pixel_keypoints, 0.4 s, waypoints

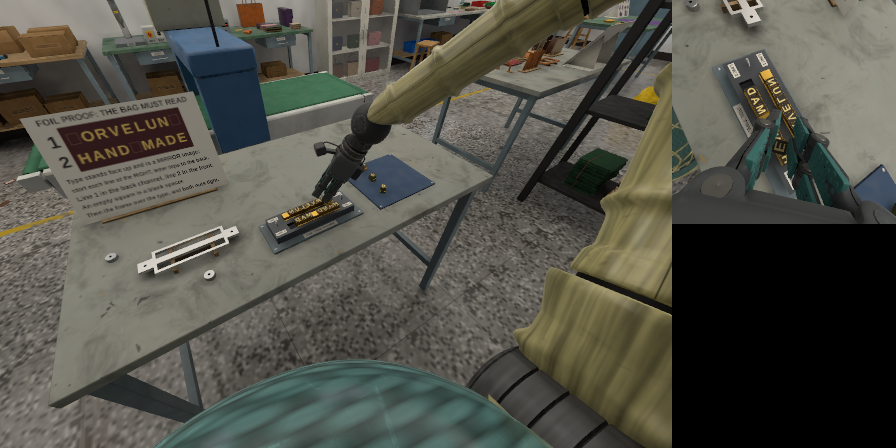R -33 -91 698, -47 53 70, 20 -71 67, 19. Base. Camera 542, 0 -70 -72

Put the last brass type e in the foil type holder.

R475412488458473460456466442 B500500500
